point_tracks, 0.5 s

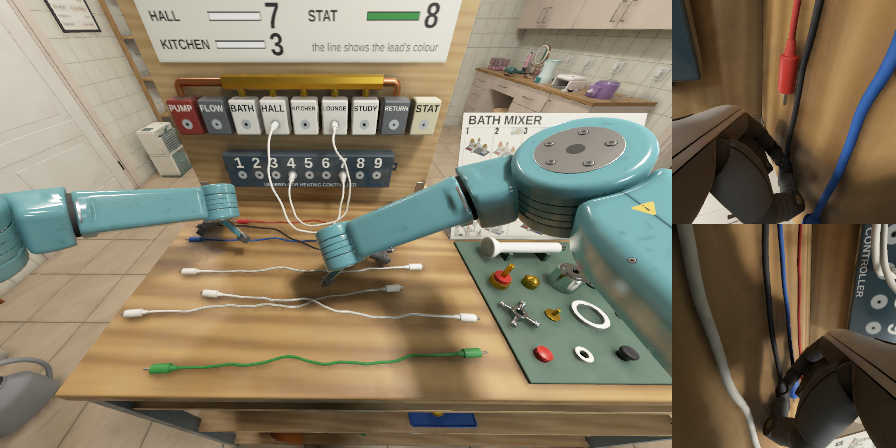R 124 66 548, 70 48 53, -8 -68 73, 3, tips 17 33 106, 18 59 109, 7 44 74. L -362 9 613, -71 56 43, 5 64 -76, 3, tips 17 -33 107, 18 -60 108, 6 -44 74. Base. Head 0 41. Camera 413, 0 -75 -66
0: (353.3, 227.1, 0.484)
1: (386.8, 253.9, 0.539)
2: (384.4, 246.5, 0.556)
3: (0.017, 0.033, 0.106)
4: (0.018, 0.059, 0.109)
5: (0.007, 0.044, 0.074)
10: (224.3, 199.7, 0.562)
11: (200.9, 229.1, 0.604)
12: (204.3, 223.5, 0.622)
13: (0.017, -0.033, 0.107)
14: (0.018, -0.060, 0.108)
15: (0.006, -0.044, 0.074)
base: (0.000, 0.000, 0.000)
head: (0.001, 0.722)

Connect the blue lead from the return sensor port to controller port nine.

0: (353.7, 223.8, 0.477)
1: (387.5, 251.0, 0.532)
2: (385.5, 244.7, 0.547)
3: (0.018, 0.041, 0.103)
4: (0.019, 0.051, 0.104)
5: (0.007, 0.044, 0.069)
10: (222.8, 196.7, 0.554)
11: (199.2, 226.4, 0.598)
12: (202.4, 221.5, 0.613)
13: (0.018, -0.041, 0.103)
14: (0.019, -0.052, 0.104)
15: (0.006, -0.044, 0.070)
